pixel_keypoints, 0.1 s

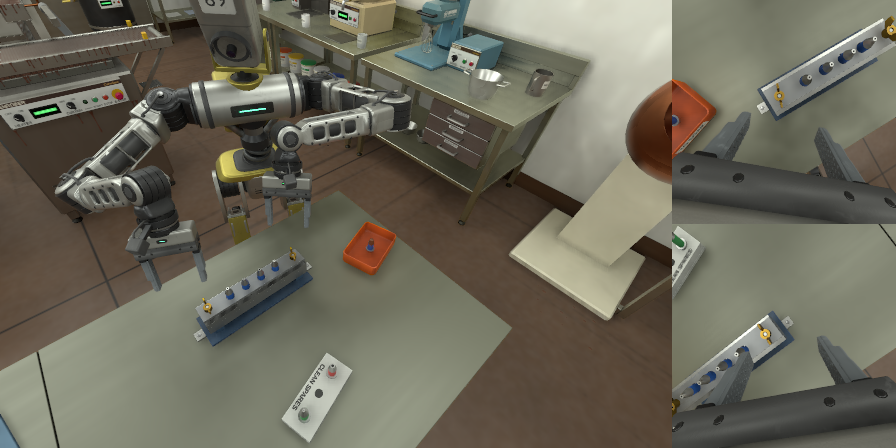R -327 116 654, 6 88 46, -96 18 -21, 80. L -119 -8 783, -5 89 45, -100 -5 0, 80. Base. Camera 741, 4 -68 -73

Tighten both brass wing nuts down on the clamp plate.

R316497493361564499310582492 L449413505431481503471484507 B500500500
